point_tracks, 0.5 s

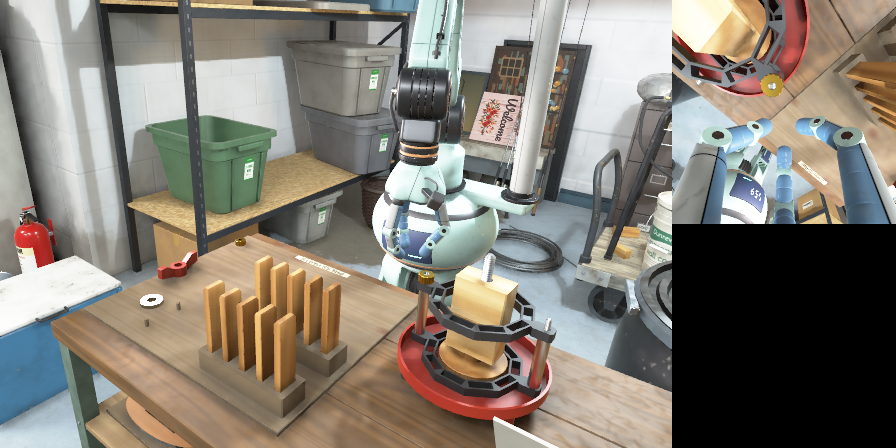R 124 38 833, -3 92 39, -94 -15 30, 32, tips 0 -24 147, 21 12 147, -20 12 147. Base. Camera 549, 4 -92 -39
0: (415.2, 177.4, 0.786)
1: (424.1, 248.2, 0.825)
2: (393.9, 243.0, 0.841)
3: (0.000, -0.024, 0.147)
4: (0.021, 0.012, 0.147)
5: (-0.020, 0.012, 0.147)
base: (0.000, 0.000, 0.000)

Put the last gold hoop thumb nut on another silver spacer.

0: (391.5, 169.1, 0.817)
1: (401.3, 237.4, 0.857)
2: (372.3, 233.1, 0.871)
5: (-0.020, 0.013, 0.147)
